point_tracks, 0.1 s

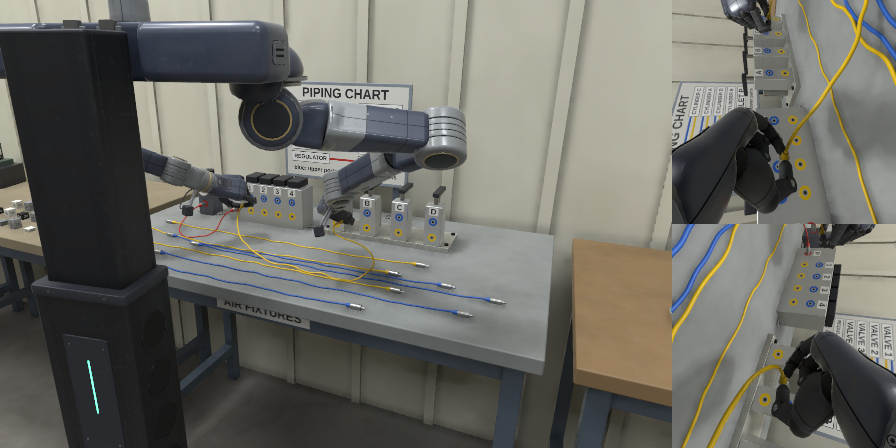R 24 -6 1324, 52 42 74, -73 -23 64, 2, tips 17 34 106, 19 58 107, 6 45 63, -10 43 56, -22 42 51. L -272 -53 1448, 19 40 90, -98 9 17, 3, tips 18 -34 106, 19 -58 107, 6 -45 63, -10 -43 56, -22 -41 51. Base. Camera 1366, 0 -94 -33
0: (319.8, 200.3, 1.235)
1: (347.0, 221.6, 1.317)
2: (340.9, 219.7, 1.332)
3: (0.017, 0.034, 0.106)
4: (0.019, 0.058, 0.107)
5: (0.006, 0.045, 0.063)
6: (-0.010, 0.043, 0.056)
7: (-0.022, 0.042, 0.051)
10: (227.4, 186.3, 1.340)
11: (239.5, 205.6, 1.450)
12: (246.7, 204.9, 1.446)
13: (0.018, -0.034, 0.106)
14: (0.019, -0.058, 0.107)
15: (0.006, -0.045, 0.063)
16: (-0.010, -0.043, 0.056)
17: (-0.022, -0.041, 0.051)
base: (0.000, 0.000, 0.000)

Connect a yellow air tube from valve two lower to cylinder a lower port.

0: (315.1, 203.9, 1.263)
1: (338.2, 223.3, 1.355)
2: (332.3, 221.9, 1.365)
3: (0.019, 0.043, 0.102)
4: (0.021, 0.049, 0.102)
6: (-0.011, 0.043, 0.056)
10: (228.7, 191.3, 1.365)
11: (245.4, 209.5, 1.472)
12: (251.4, 209.0, 1.466)
13: (0.019, -0.044, 0.101)
14: (0.021, -0.049, 0.102)
16: (-0.011, -0.042, 0.057)
17: (-0.022, -0.041, 0.050)
